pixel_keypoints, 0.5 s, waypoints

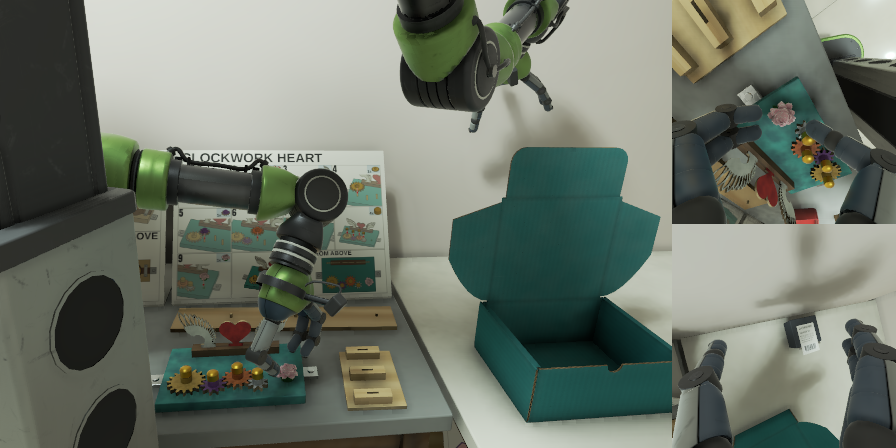R 352 -224 1011, 32 61 73, 94 -30 -16, 126, tips 0 -75 146, 12 74 147, -12 74 147. L -69 197 700, -3 94 34, -51 28 -82, 43, tips 0 30 130, 12 -29 131, -12 -30 131. Base. Camera 463, 3 -94 -33

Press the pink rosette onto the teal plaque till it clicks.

R667260500636352500707316500 L450592504442718514460694492t500490500i500510500m500510500 B500500500
